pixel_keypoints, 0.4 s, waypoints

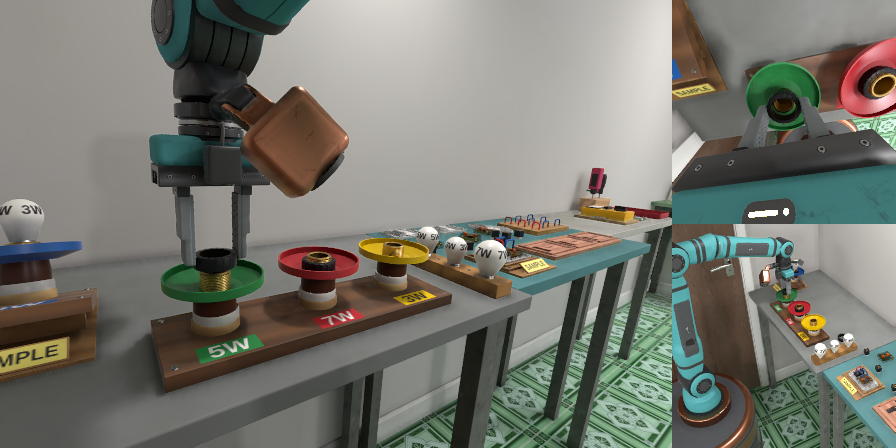R -135 29 375, -5 98 21, 81 -8 58, 44. Camera 978, 5 -98 -21

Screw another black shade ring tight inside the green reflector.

R377401506352568516404557501
